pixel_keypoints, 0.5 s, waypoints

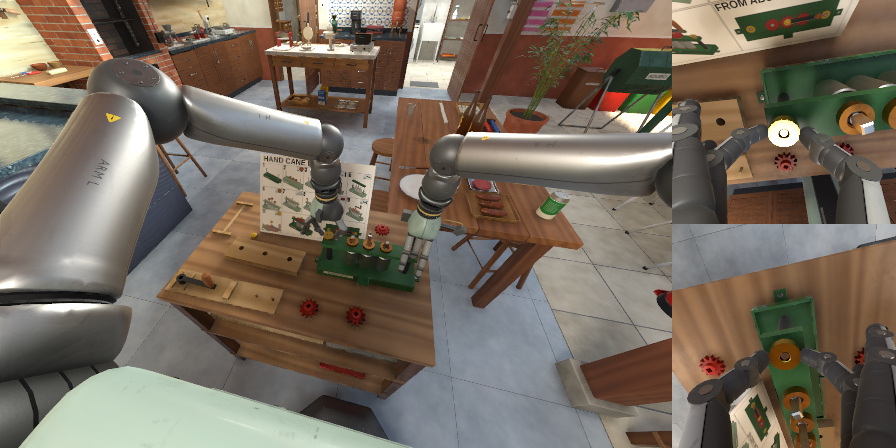R 226 70 655, -1 69 73, -34 68 -65, 29, tips 0 -24 145, 23 85 142, 0 24 146, -23 80 145. L -23 31 694, 1 69 72, 90 30 -30, 30, tips 0 24 144, 23 -86 142, 0 -23 146, -23 -79 145. Base. Camera 676, 0 -69 -72

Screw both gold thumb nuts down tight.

R588491502568525500584544503t500494500i500516488m500505500r500520486 L490470500499507528484520472t500503500i500491494m500496500r500485491 B500501500
